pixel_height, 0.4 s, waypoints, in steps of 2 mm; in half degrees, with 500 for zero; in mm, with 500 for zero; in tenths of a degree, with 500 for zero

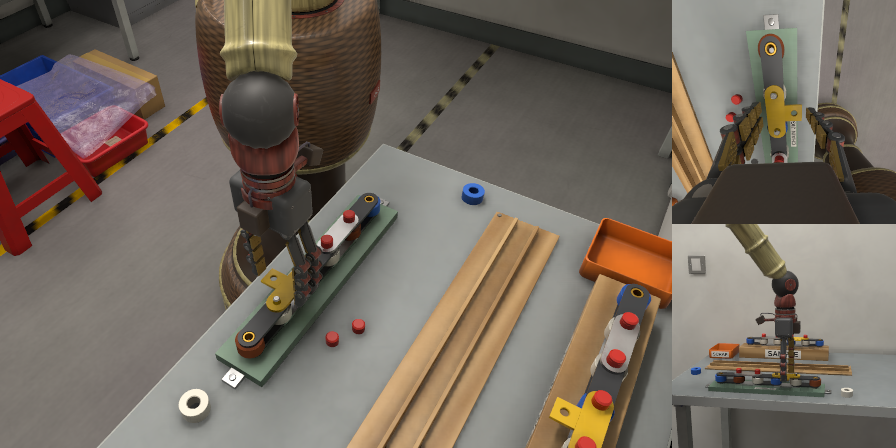R -85 629 514, 0 100 -1, -84 1 55, 72. Base. Camera 1481, -1 72 70, 100 1 0

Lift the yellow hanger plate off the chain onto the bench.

R281274426501500500474 B500500500
